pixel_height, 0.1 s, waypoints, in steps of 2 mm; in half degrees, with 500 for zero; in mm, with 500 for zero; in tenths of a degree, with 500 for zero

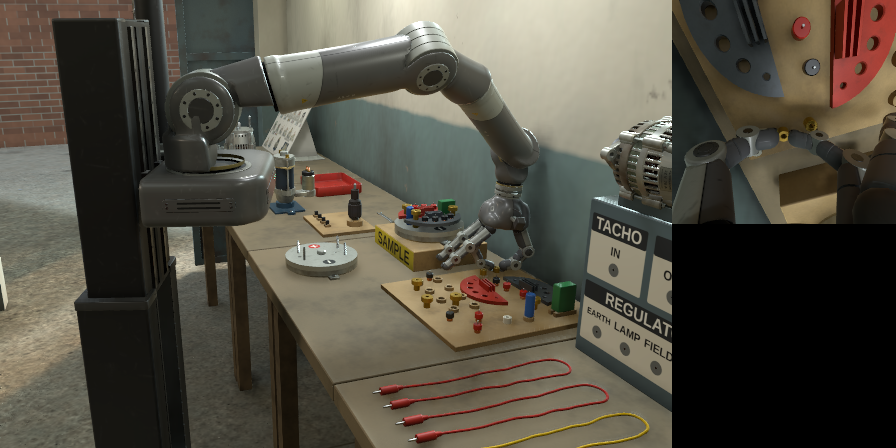R 368 534 1394, -9 100 -1, -100 -9 -4, 10, tips 0 -18 158, 30 124 157, 0 15 161, -30 124 157. Base. Camera 1353, 0 29 96, 100 1 0

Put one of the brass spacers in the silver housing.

R494259420500500500490t500503497i500489508m500495497r500489508 B500500500
